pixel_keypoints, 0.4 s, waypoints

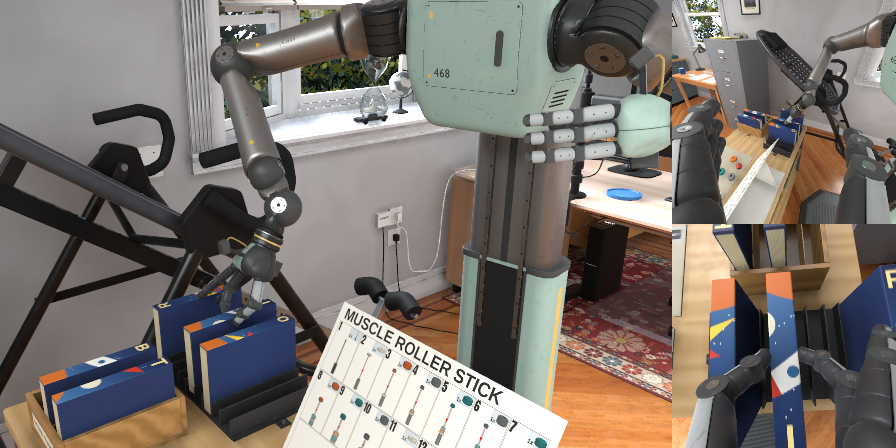R -205 178 1293, -43 90 -5, -63 -26 73, 23, tips 0 -21 144, 23 92 138, 0 20 145, -23 93 137. L 285 -124 874, -87 0 49, 48 -24 84, 126, tips 0 76 145, 23 -74 147, 0 -74 147, -23 -74 147. Base. Camera 1485, 0 -95 -33

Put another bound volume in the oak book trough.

R420488477397574481390568473t500531484i500495503m500456473r500492505 L809351501721352500699371500 B500500500
